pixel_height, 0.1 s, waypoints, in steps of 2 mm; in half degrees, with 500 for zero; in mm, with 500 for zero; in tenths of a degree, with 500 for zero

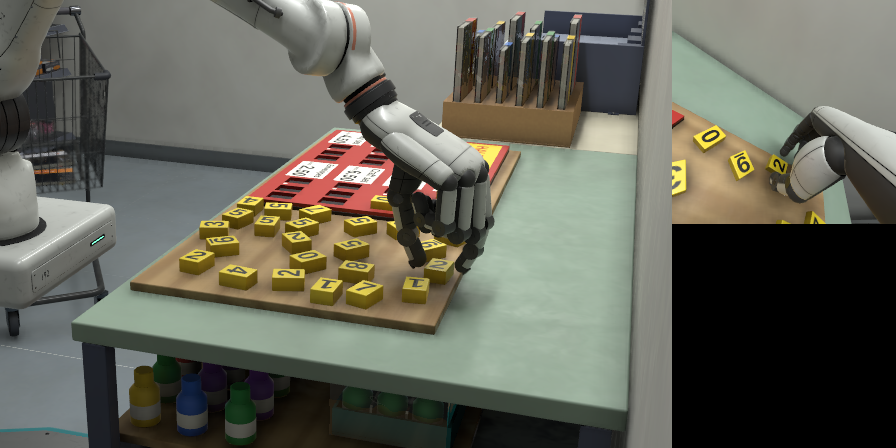R 135 417 1104, 3 100 -1, 92 -4 -38, 18, tips 21 39 177, 22 96 178, 9 62 106, -14 57 94, -30 55 85. Base. Camera 1319, 1 33 95, 100 -2 0

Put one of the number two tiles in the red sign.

R439257449500499499494t500504500i500496500m499500500r499500500l500500499 B500500500
